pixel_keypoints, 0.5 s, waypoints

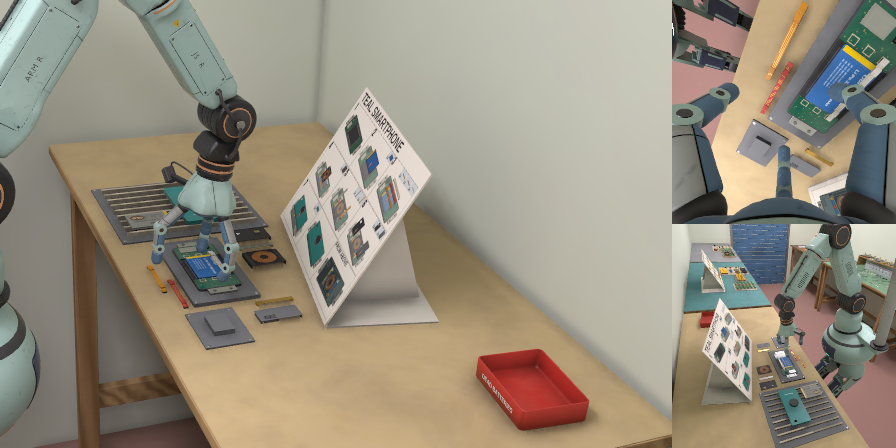R -233 57 1847, -25 91 34, 88 6 47, 109, tips 0 -63 146, 54 31 147, -54 32 147. Base. Camera 907, 7 -90 -42

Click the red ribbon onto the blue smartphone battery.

R342478492291575493363579492t500500500i500500500m500500500
